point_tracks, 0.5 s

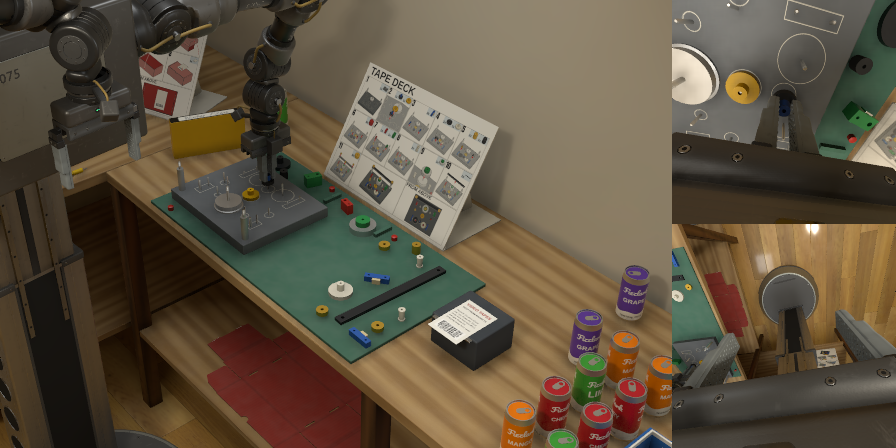R -359 -90 1534, 0 82 57, -72 40 -57, 110. L -162 -117 2368, 0 82 57, 77 -36 52, 13. Base. Camera 1335, 0 -82 -57
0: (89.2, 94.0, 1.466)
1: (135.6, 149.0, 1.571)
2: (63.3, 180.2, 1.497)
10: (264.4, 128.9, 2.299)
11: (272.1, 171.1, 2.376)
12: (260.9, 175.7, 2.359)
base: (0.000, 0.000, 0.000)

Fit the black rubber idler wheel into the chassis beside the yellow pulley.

0: (89.2, 94.0, 1.466)
1: (135.7, 149.0, 1.571)
2: (63.3, 180.2, 1.497)
10: (264.7, 134.5, 2.307)
11: (270.2, 177.1, 2.381)
12: (263.3, 180.0, 2.371)
